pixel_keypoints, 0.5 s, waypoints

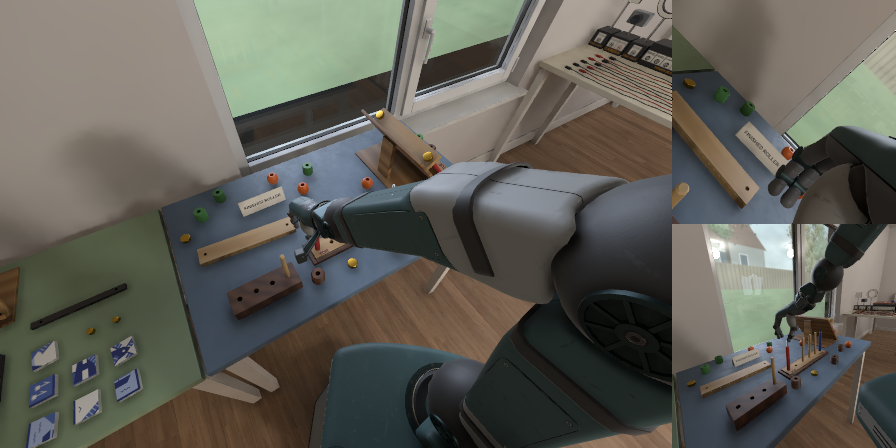R -77 13 670, -9 47 88, -56 -75 35, 26, tips 15 26 124, 24 67 125, 6 67 125. Base. Camera 1530, 0 -59 -81

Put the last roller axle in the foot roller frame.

R441496459450544464436521464t500500500i500500500m500500500 B500500500
